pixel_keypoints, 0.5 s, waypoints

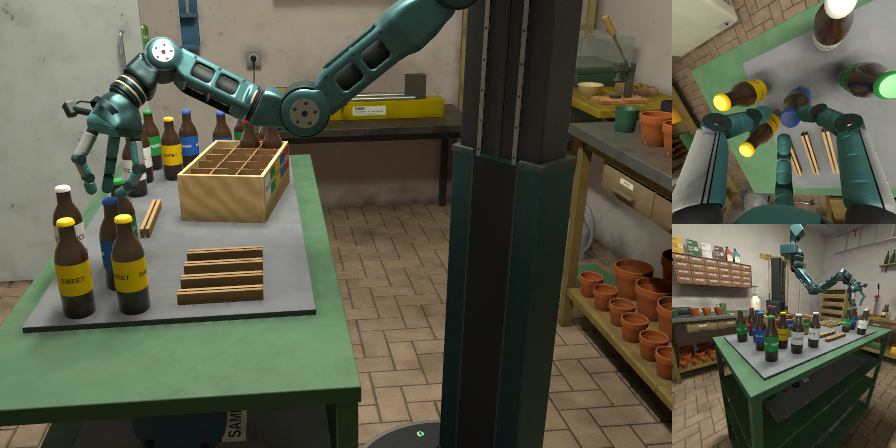R -397 -64 1187, -19 97 15, 68 2 74, 36, tips 0 -26 152, 23 13 152, -22 13 152. Base. Camera 1422, -1 -93 -36

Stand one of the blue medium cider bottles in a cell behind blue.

R283362507263463511285465503t500508499i493496498m507496498 B500500500
